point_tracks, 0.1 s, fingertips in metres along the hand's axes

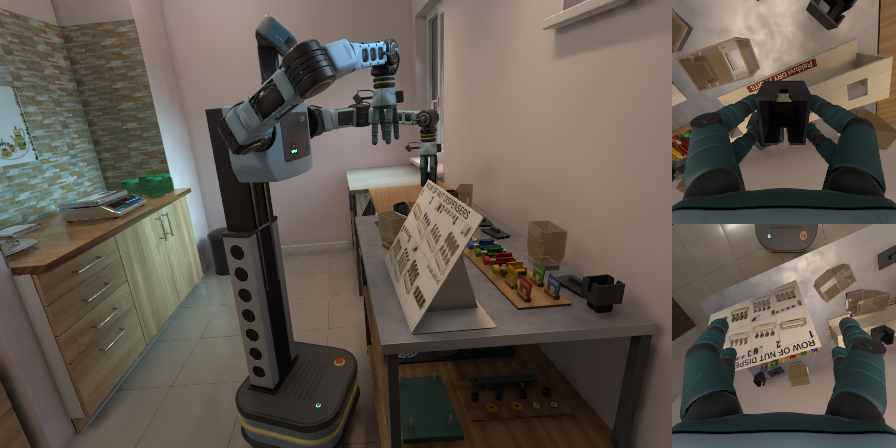R 145 -250 1018, 8 95 30, 33 -31 89, 112, tips 19 -66 131, 19 66 131, -19 66 131, -19 -66 131. L 375 -196 1418, 10 95 29, 38 -31 87, 43, tips 19 29 130, 19 -30 131, -19 -30 131, -19 30 131. Base. Camera 494, -9 -95 -30
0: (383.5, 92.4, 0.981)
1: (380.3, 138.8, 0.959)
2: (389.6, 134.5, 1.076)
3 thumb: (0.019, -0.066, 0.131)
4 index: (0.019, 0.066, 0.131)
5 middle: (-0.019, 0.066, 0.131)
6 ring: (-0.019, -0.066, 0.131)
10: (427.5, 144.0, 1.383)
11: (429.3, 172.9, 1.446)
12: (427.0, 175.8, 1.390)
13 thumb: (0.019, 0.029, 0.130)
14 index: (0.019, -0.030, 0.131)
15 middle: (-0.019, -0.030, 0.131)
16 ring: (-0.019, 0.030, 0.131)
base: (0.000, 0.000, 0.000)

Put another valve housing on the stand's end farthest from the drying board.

10: (429.9, 145.6, 1.445)
11: (429.7, 173.5, 1.504)
12: (430.9, 175.6, 1.459)
13 thumb: (0.019, 0.006, 0.123)
14 index: (0.019, 0.006, 0.117)
15 middle: (-0.019, 0.006, 0.117)
16 ring: (-0.019, -0.005, 0.117)
